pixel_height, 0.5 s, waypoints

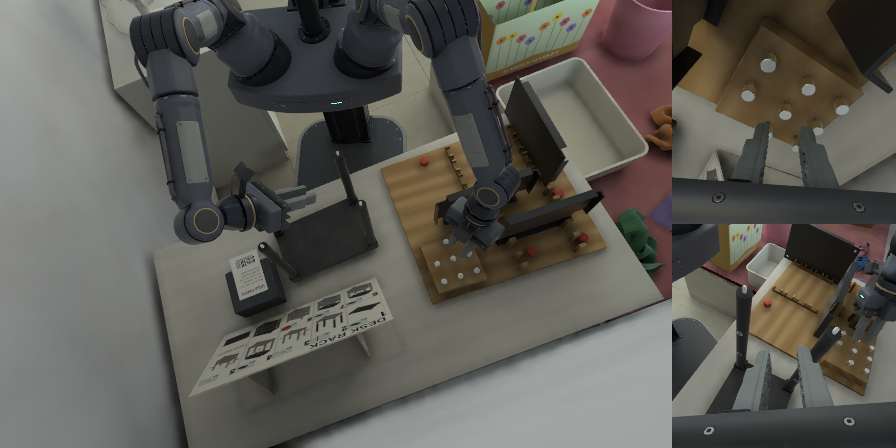R -191 763 351, 67 59 45, 69 -28 -67, 22. L 122 978 292, -24 94 -24, 71 0 -70, 26. Base. Camera 1092, -16 93 35, 99 17 0

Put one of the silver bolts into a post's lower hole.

R304194328 L453256071500500500500
